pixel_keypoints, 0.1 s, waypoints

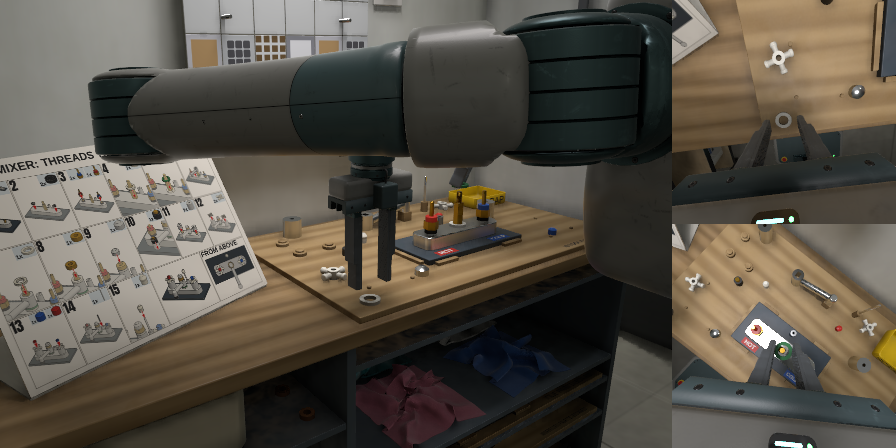R 249 -92 1138, -30 85 42, 43 -27 86, 30. L 54 84 899, 0 96 29, 82 -17 55, 48. Base. Camera 398, 0 -96 -29

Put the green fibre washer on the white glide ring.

R646352501619437505624430497 L534467500 B500500500
